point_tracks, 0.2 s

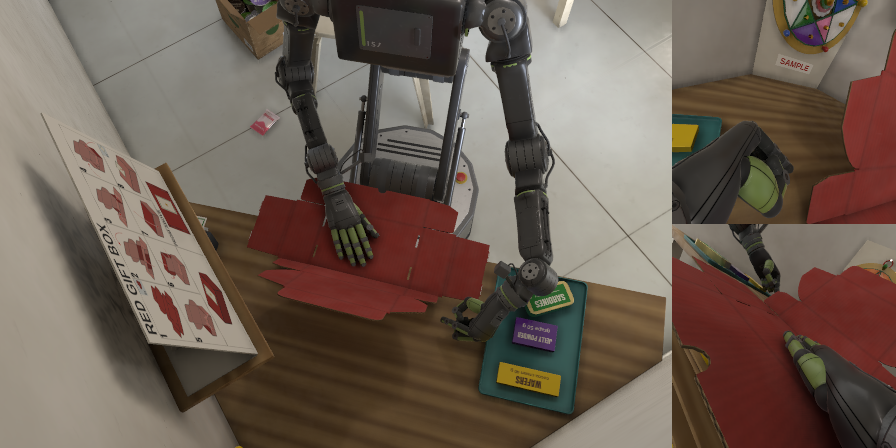R 55 39 1654, 26 72 65, 23 61 -76, 29, tips 56 104 74, 27 143 97, 4 153 103, -18 144 98, -40 122 86. L 244 213 1453, -74 6 67, 22 -92 32, 0, tips 21 -44 80, 17 -47 124, 6 -44 75, -10 -40 66, -22 -39 60. Base. Camera 2315, -9 -40 -91
0: (345.1, 203.4, 1.577)
1: (354.5, 232.6, 1.673)
2: (359.4, 244.7, 1.636)
3: (0.056, 0.104, 0.074)
4: (0.027, 0.143, 0.097)
5: (0.004, 0.153, 0.103)
6: (-0.018, 0.144, 0.098)
7: (-0.040, 0.122, 0.086)
10: (494.0, 321.5, 1.372)
11: (445.9, 314.9, 1.456)
12: (444.4, 323.6, 1.450)
13: (0.021, -0.044, 0.080)
14: (0.017, -0.047, 0.124)
15: (0.006, -0.044, 0.075)
16: (-0.010, -0.040, 0.066)
17: (-0.022, -0.039, 0.060)
base: (0.000, 0.000, 0.000)

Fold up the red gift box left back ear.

0: (345.6, 207.8, 1.587)
1: (355.4, 234.8, 1.685)
2: (359.0, 244.0, 1.661)
3: (0.055, 0.104, 0.074)
4: (0.027, 0.144, 0.096)
5: (0.004, 0.143, 0.113)
6: (-0.017, 0.130, 0.110)
7: (-0.040, 0.121, 0.088)
10: (493.5, 321.9, 1.372)
11: (445.6, 315.3, 1.456)
12: (444.1, 324.0, 1.450)
14: (0.017, -0.048, 0.124)
17: (-0.022, -0.039, 0.059)
